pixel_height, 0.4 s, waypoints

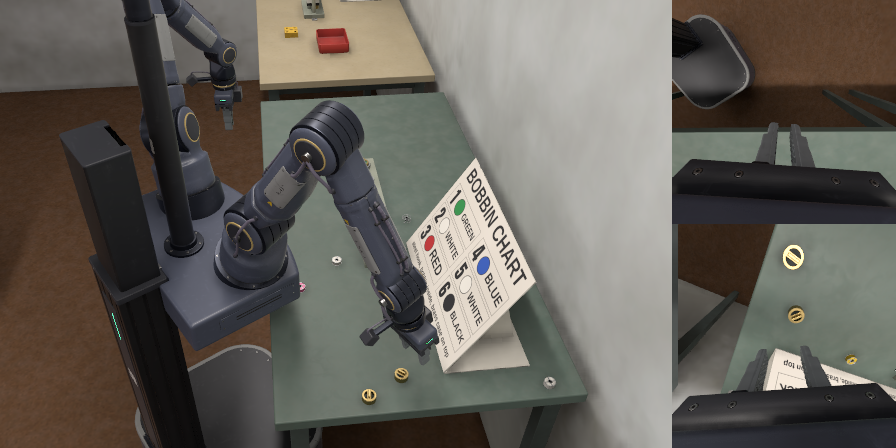R 164 1043 838, 21 97 15, -59 0 81, 41. L -305 992 1619, 0 100 0, -2 0 100, 15. Base. Camera 1155, 0 65 76, 100 0 0

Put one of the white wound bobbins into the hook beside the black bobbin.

R495350157500498500500 L228122163 B500500500
